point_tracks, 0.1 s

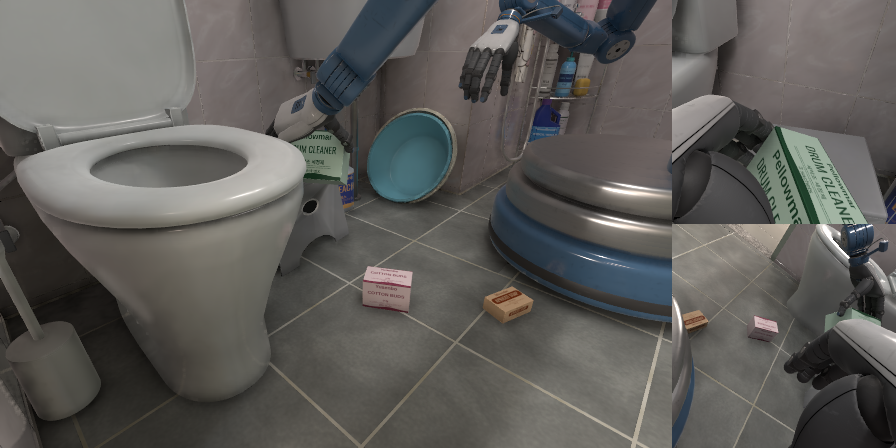R 462 -386 1059, 2 90 44, -70 33 -64, 136, tips 21 -16 175, 30 148 177, 6 149 178, -18 150 173, -40 147 146. L -58 -192 888, 16 42 89, 97 10 -23, 136, tips 21 26 168, 30 -153 173, 6 -149 178, -18 -149 173, -39 -144 147. Camera 574, -2 -89 -45
0: (499.8, 46.3, 1.006)
1: (502.9, 89.3, 1.109)
2: (480.5, 94.5, 1.009)
3: (0.021, -0.016, 0.175)
4: (0.030, 0.148, 0.177)
5: (0.006, 0.149, 0.178)
6: (-0.018, 0.150, 0.173)
7: (-0.040, 0.147, 0.146)
10: (299.0, 111.6, 0.781)
11: (342.3, 147.0, 0.871)
12: (281.8, 143.7, 0.906)
13: (0.021, 0.026, 0.168)
14: (0.030, -0.153, 0.173)
15: (0.006, -0.149, 0.178)
16: (-0.018, -0.149, 0.173)
17: (-0.039, -0.144, 0.147)

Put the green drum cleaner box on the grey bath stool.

0: (499.8, 46.4, 1.006)
1: (502.9, 89.3, 1.109)
2: (480.5, 94.6, 1.009)
3: (0.021, -0.015, 0.175)
10: (296.3, 112.7, 0.794)
11: (337.2, 142.1, 0.897)
12: (276.4, 140.7, 0.918)
13: (0.020, 0.020, 0.170)
14: (0.030, -0.148, 0.175)
15: (0.007, -0.143, 0.178)
16: (-0.018, -0.145, 0.174)
17: (-0.040, -0.147, 0.146)
